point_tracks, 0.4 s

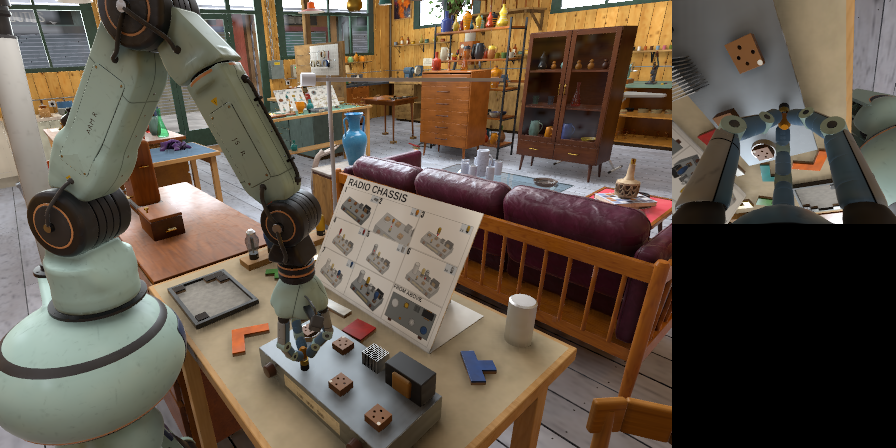R -57 222 711, 4 92 38, -99 -2 15, 9, tips 0 -11 146, 10 7 146, -13 6 146. Base. Camera 565, -5 -92 -38
0: (297.5, 290.2, 0.665)
1: (310.9, 349.2, 0.709)
2: (294.6, 348.2, 0.713)
3: (0.000, -0.011, 0.146)
4: (0.010, 0.007, 0.146)
5: (-0.013, 0.006, 0.146)
base: (0.000, 0.000, 0.000)

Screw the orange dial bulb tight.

0: (297.6, 290.3, 0.665)
1: (313.3, 349.4, 0.708)
2: (292.4, 348.1, 0.714)
3: (0.000, -0.015, 0.146)
4: (0.014, 0.009, 0.147)
5: (-0.017, 0.009, 0.147)
